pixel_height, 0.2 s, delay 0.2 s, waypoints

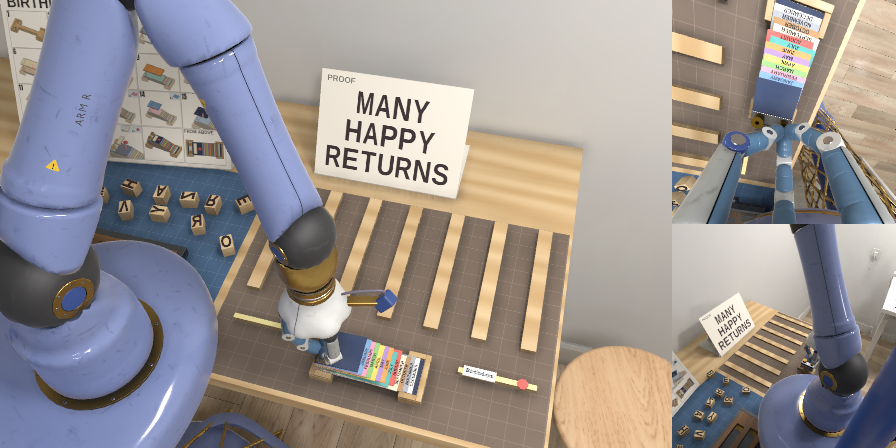R -78 820 438, -1 100 0, -53 0 -85, 0, tips 0 -8 146, 7 4 146, -7 4 146. Base. Camera 896, -6 78 62, 100 7 0

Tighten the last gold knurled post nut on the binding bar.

R320344076501395500499t500502499i497499498m502498499 B500500500
